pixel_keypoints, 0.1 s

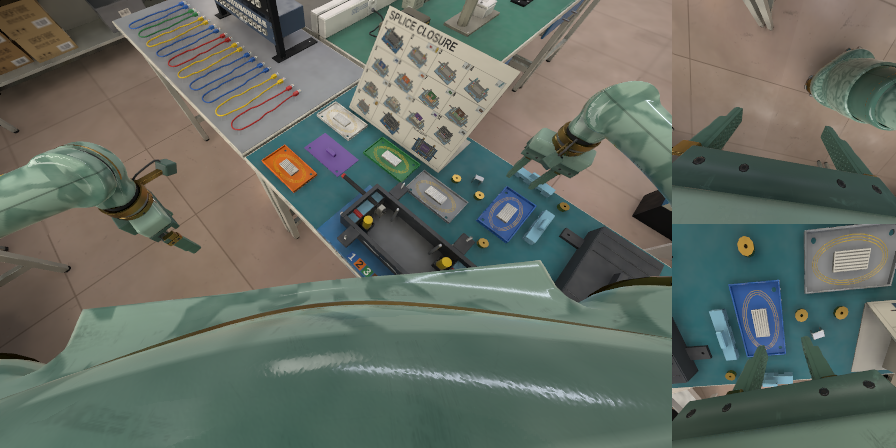R 484 -119 579, 0 39 92, -79 -57 24, 48. L -354 14 506, 1 40 92, 72 63 -28, 110. Base. Camera 614, 0 -40 -92

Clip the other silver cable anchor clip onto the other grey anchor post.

R729381497698441498672420498 L299471499 B511481542
